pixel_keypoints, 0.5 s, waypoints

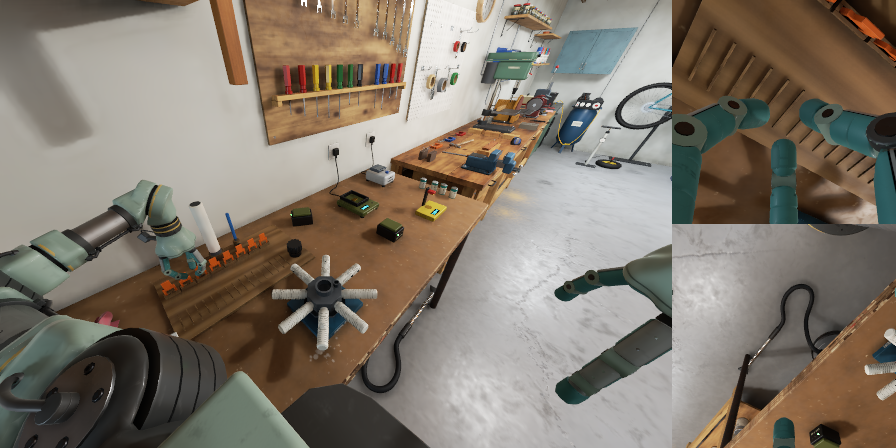R 302 142 240, 0 81 59, -79 -36 50, 142, tips 0 -82 147, 71 41 147, -71 41 147. L -423 136 654, -1 81 59, -36 -55 75, 24, tips 0 20 147, 17 -10 147, -17 -10 147. Base. Head 38 36. Camera 630, 0 -81 -59

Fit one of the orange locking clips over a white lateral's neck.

R879587501 L305532533323569527327584533t500500500i500500500m500500500
